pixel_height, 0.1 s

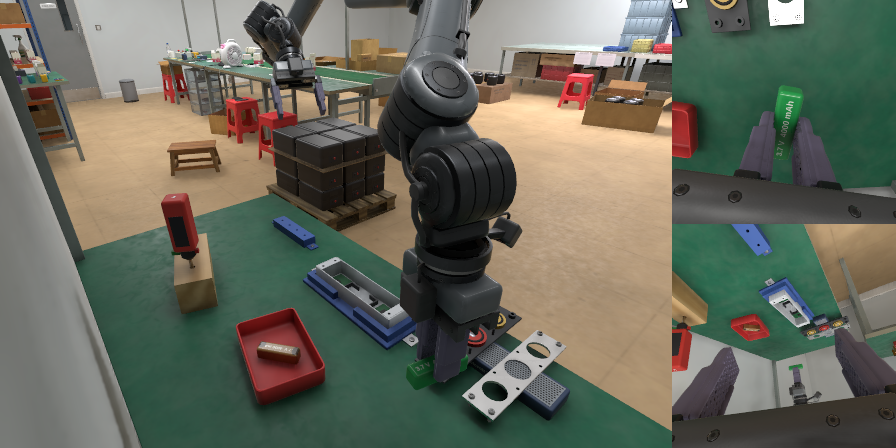R -87 204 970, 20 76 -62, 95 0 31, 94. L 106 339 317, 0 100 -1, 41 -1 -91, 21. Base. Camera 515, -1 47 88, 100 2 0

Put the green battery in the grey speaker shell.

R301109312 L428348166501511500479 B500500500
